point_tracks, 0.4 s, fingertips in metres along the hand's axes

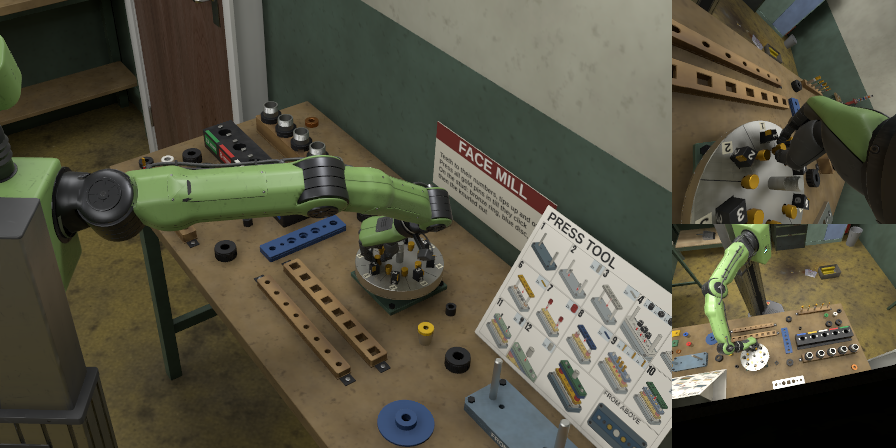R 87 69 1810, 5 50 86, -98 -13 13, 1, tips 14 35 123, 20 57 126, 6 45 63, -11 43 56. Base. Camera 2063, -1 -78 -62
0: (376.4, 227.3, 1.706)
1: (381.6, 256.5, 1.808)
2: (371.8, 255.2, 1.811)
3 thumb: (0.014, 0.035, 0.123)
4 index: (0.020, 0.057, 0.126)
5 middle: (0.006, 0.045, 0.063)
6 ring: (-0.011, 0.043, 0.056)
base: (0.000, 0.000, 0.000)

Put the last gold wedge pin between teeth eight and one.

0: (376.0, 230.3, 1.708)
1: (382.0, 259.2, 1.810)
2: (372.5, 257.9, 1.813)
3 thumb: (0.021, 0.064, 0.110)
4 index: (0.022, 0.026, 0.110)
6 ring: (-0.011, 0.044, 0.056)
